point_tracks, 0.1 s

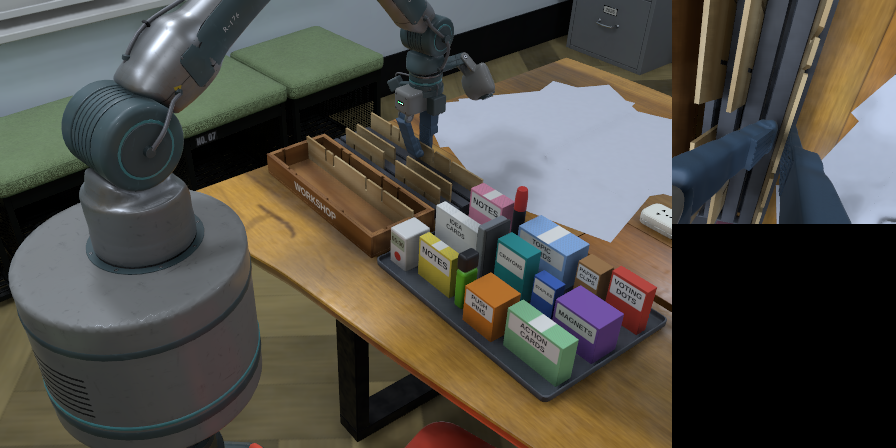R 179 -150 1502, 4 82 58, 83 -35 44, 10. Base. Camera 1556, -3 -81 -58
0: (424.1, 95.6, 1.433)
1: (416.8, 151.8, 1.496)
2: (428.2, 147.2, 1.509)
base: (0.000, 0.000, 0.000)

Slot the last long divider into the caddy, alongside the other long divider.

0: (424.0, 95.8, 1.433)
1: (418.6, 151.1, 1.498)
2: (426.2, 148.1, 1.506)
